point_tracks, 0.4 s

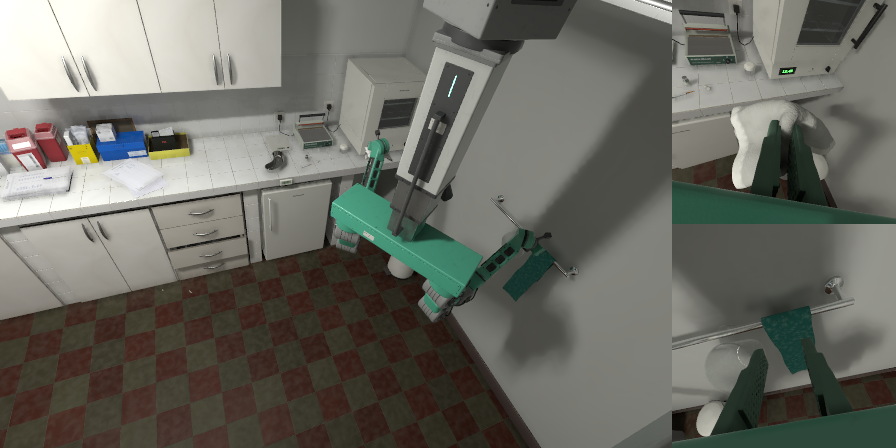R 1021 120 1668, 70 23 68, 36 70 -61, 39. L 241 -454 1961, 4 -22 97, 98 17 0, 9. Base. Camera 1512, 12 -68 -72
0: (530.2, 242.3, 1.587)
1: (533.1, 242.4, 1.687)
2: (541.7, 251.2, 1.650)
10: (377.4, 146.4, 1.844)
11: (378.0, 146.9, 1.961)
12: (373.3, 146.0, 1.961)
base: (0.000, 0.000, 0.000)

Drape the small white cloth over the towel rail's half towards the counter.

0: (530.2, 242.2, 1.587)
1: (533.0, 242.4, 1.687)
2: (541.7, 251.2, 1.650)
10: (377.3, 146.4, 1.844)
11: (377.7, 146.8, 1.961)
12: (373.6, 146.1, 1.961)
